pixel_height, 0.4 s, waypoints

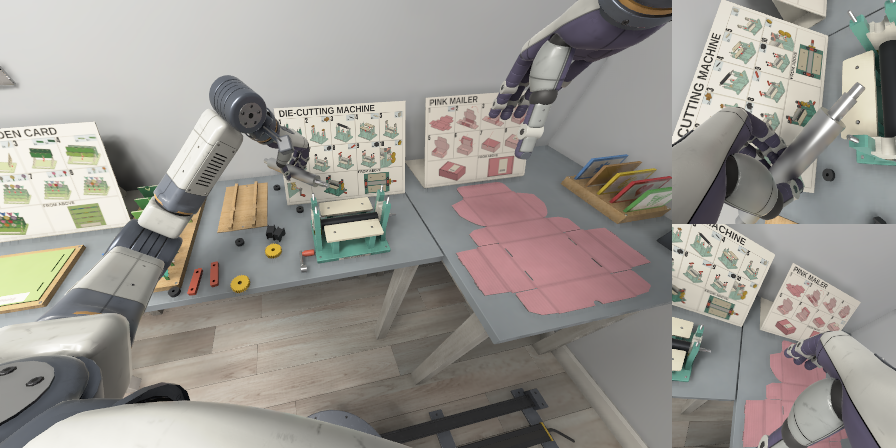R 232 136 308, 0 100 0, 23 0 97, 96, tips 15 -12 123, 21 106 124, 4 106 125, -13 107 122, -28 104 102. L -110 344 511, -15 98 14, -69 0 -72, 22, tips 17 -30 124, 18 -68 125, 4 -67 125, -12 -65 121, -28 -64 110. Base. Camera 541, 0 73 69, 100 0 0

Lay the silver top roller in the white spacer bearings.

R511126405500500500500 L322175203501443500485t502459479i502527490m501513495r500503500l500499500 B500500500
